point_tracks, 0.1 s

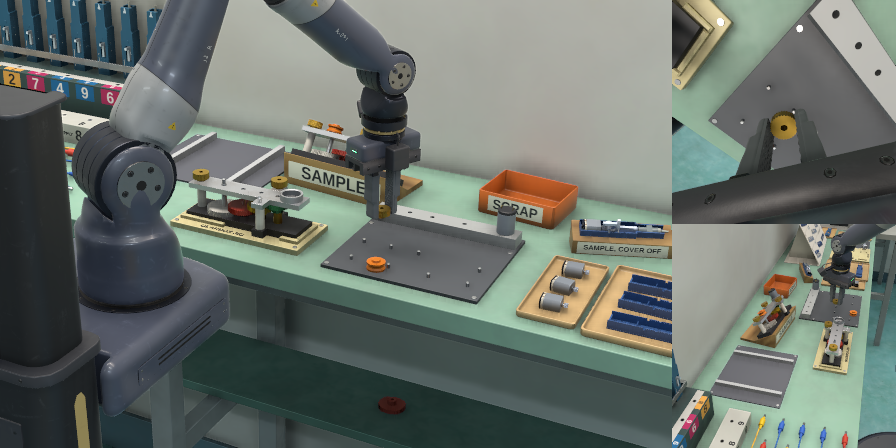R 71 -26 1745, -1 91 42, 81 -24 53, 25. Base. Camera 782, 1 -91 -42
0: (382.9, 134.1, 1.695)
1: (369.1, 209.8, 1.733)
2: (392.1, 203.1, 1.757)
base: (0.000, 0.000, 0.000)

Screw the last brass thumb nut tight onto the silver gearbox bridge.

0: (358.0, 125.4, 1.694)
1: (352.1, 200.0, 1.737)
2: (359.6, 196.0, 1.752)
